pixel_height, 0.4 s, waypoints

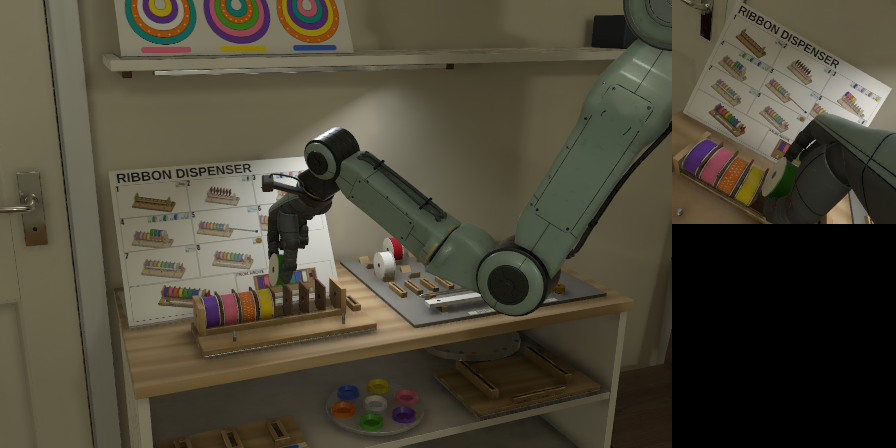R -101 426 1189, -15 99 -5, -35 0 94, 34, tips 20 19 149, 20 91 150, 8 54 76, -14 51 68. Base. Camera 542, 0 28 96, 100 0 0

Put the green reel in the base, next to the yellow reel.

R280271105501500498485t501513498i502487498m500499501r500499501 B500500500
